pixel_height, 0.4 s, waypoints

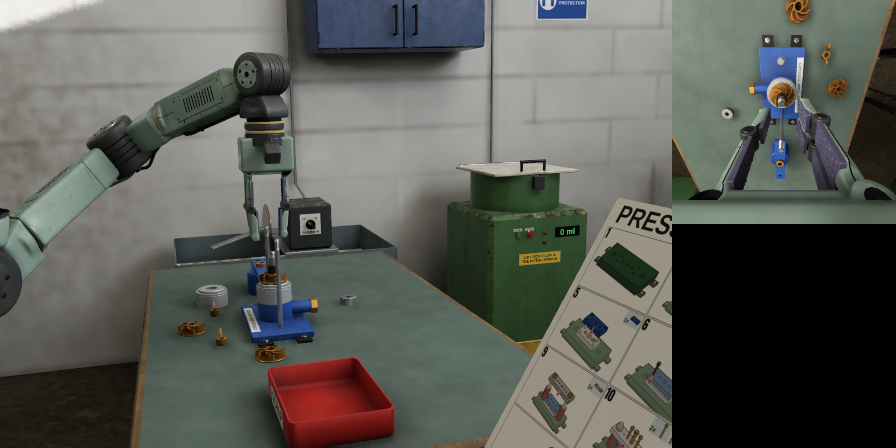R -118 203 1100, -1 100 0, -97 -1 -24, 34. Base. Camera 370, -1 18 98, 100 3 0

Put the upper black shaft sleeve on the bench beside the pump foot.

R272259112500500499500 B500500500
